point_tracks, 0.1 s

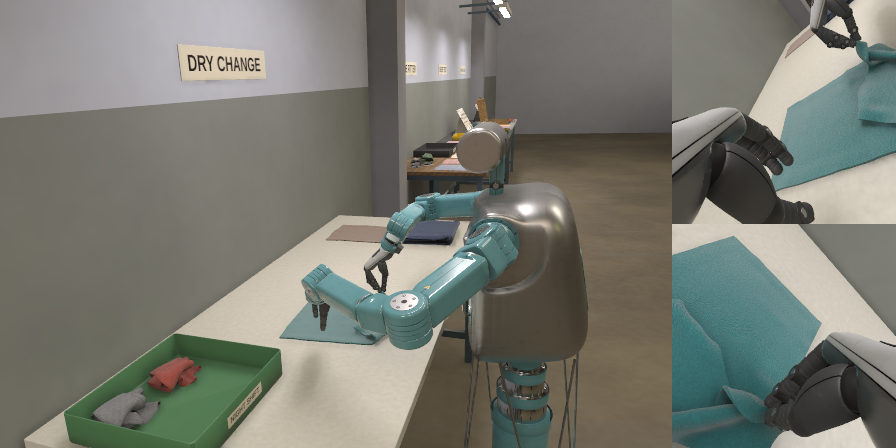R 145 210 1704, 23 95 21, -93 15 33, 0, tips 14 38 125, 21 49 125, 6 52 126. L -40 263 1439, 1 88 47, 18 46 -87, 42, tips 15 -18 124, 21 -75 126, 4 -75 126. Base. Camera 1539, -5 -96 -26
0: (371.5, 252.8, 1.680)
1: (382.2, 287.0, 1.701)
2: (376.3, 287.6, 1.708)
3: (0.014, 0.038, 0.125)
4: (0.021, 0.049, 0.125)
5: (0.006, 0.052, 0.126)
10: (319.2, 282.1, 1.382)
11: (322.2, 325.3, 1.412)
12: (318.7, 311.3, 1.466)
13: (0.015, -0.018, 0.124)
14: (0.021, -0.075, 0.126)
15: (0.004, -0.075, 0.126)
base: (0.000, 0.000, 0.000)

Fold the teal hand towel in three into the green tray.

0: (368.8, 256.6, 1.687)
1: (379.9, 290.5, 1.708)
2: (374.0, 291.2, 1.715)
3: (0.019, 0.071, 0.110)
4: (0.018, 0.029, 0.115)
5: (0.005, 0.041, 0.120)
10: (317.6, 280.3, 1.391)
11: (320.4, 323.5, 1.418)
12: (315.6, 310.2, 1.472)
13: (0.015, -0.019, 0.125)
